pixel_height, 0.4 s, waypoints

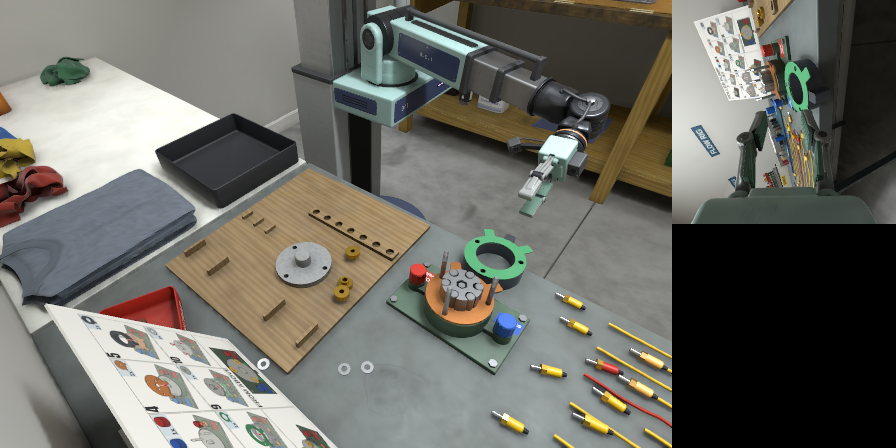R 329 485 565, -64 36 -68, 33 93 17, 44. Camera 581, -4 68 74, 100 6 0

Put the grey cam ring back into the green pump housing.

R517232016479496538500
